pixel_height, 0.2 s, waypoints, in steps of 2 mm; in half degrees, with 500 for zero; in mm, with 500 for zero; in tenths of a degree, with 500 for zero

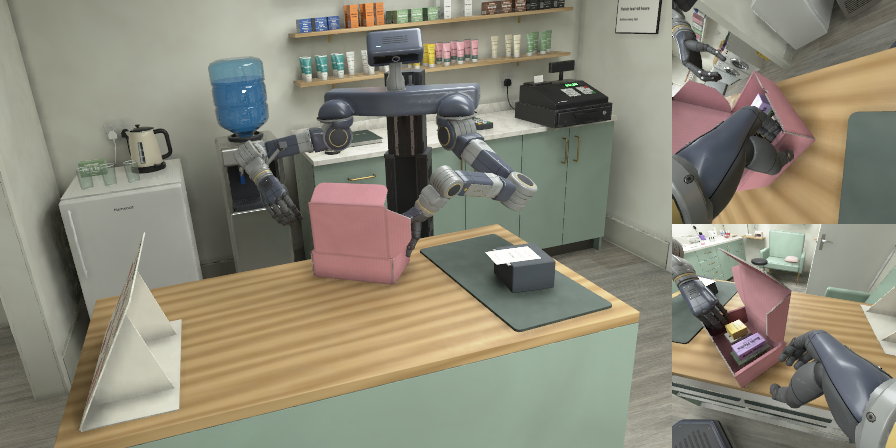R -162 546 1545, 52 85 5, 15 -3 -99, 39, tips 15 20 124, 21 74 125, 4 74 125, -12 74 121, -27 76 110. L 139 650 1449, -13 97 -21, 87 0 -49, 3, tips 15 -37 124, 20 -56 125, 3 -54 125, -13 -53 121, -29 -52 109. Base. Camera 1555, -3 35 93, 100 8 0

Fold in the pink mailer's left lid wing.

R299213502496485511501i500501500m500500500r500500500l500501500 L404253449500499499497t505463480i499523489m502509495r501504498l500500500 B500500500
